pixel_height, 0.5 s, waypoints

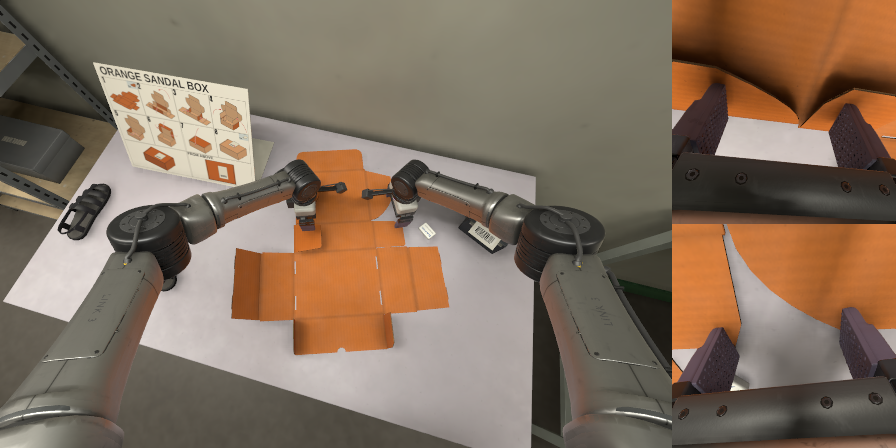R 183 787 356, 0 100 0, -19 0 98, 93. L -83 765 338, 0 100 -2, 7 -2 -100, 94. Base. Head 0 69. Camera 803, 0 93 36, 100 0 0

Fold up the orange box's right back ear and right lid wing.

R407207018500500500500 L308212024501500500500 B500500500 E499500
